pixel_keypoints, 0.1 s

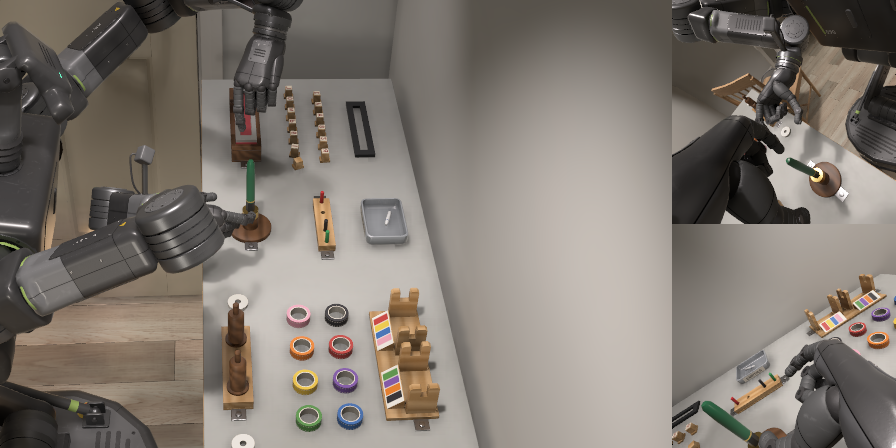R -182 -31 1790, 45 -19 87, 85 40 -35, 45, tips 15 6 121, 15 88 122, 6 43 74, -10 40 66, -21 39 60. L -153 -200 1837, -6 73 68, 28 -64 72, 45, tips 15 -5 124, 15 -88 125, 7 -44 75, -10 -40 66, -21 -39 60. Base. Camera 1343, 6 -73 -68

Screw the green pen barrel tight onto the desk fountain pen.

done
